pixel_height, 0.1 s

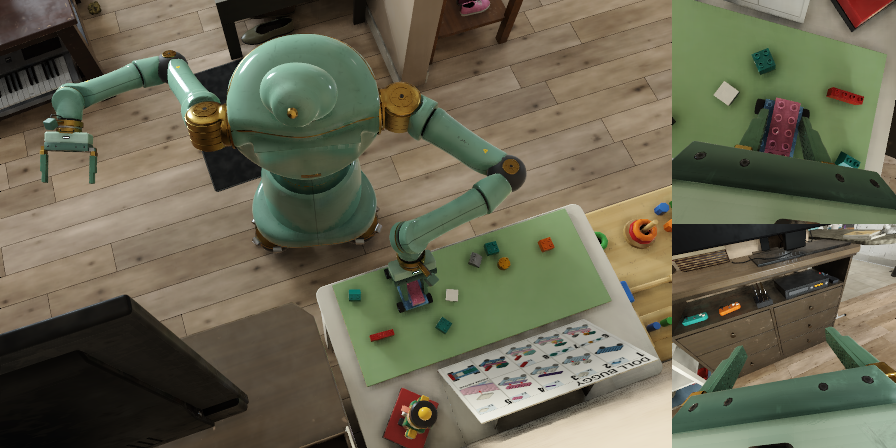R -722 1480 682, -2 36 -93, -99 -10 -1, 110. L 191 1552 390, 15 90 -41, -95 1 -32, 43. Base. Camera 1635, -1 94 35, 100 1 0

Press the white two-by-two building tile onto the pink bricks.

R068178155 L414291084500500500500 B500500500
